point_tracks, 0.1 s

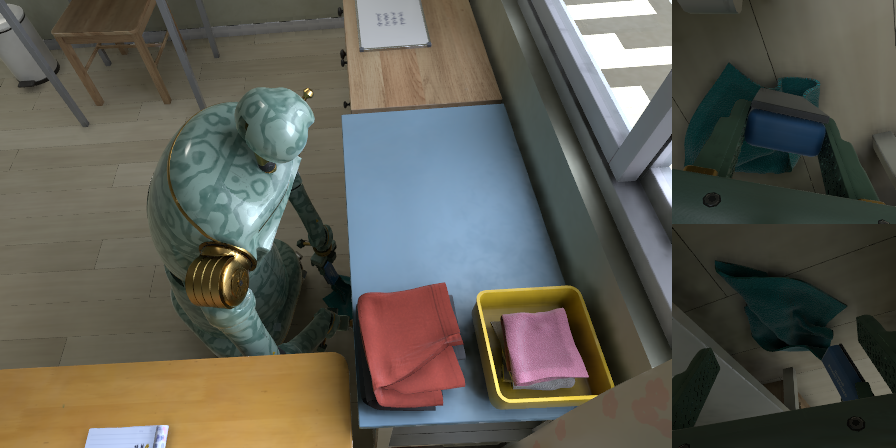R 1 334 1580, 16 17 97, -98 -5 17, 105. L -37 163 1758, 8 59 80, 48 -73 49, 49. Base. Camera 1695, -6 -55 -83
0: (329.5, 321.2, 1.463)
1: (353.3, 321.4, 1.569)
2: (317.7, 318.4, 1.590)
10: (322.0, 248.6, 1.661)
11: (329.6, 258.7, 1.775)
12: (320.8, 272.7, 1.741)
base: (0.000, 0.000, 0.000)

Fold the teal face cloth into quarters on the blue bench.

0: (329.4, 321.2, 1.463)
1: (353.3, 321.4, 1.569)
2: (317.6, 318.4, 1.590)
10: (321.6, 247.1, 1.630)
11: (328.3, 259.2, 1.740)
12: (321.8, 271.7, 1.708)
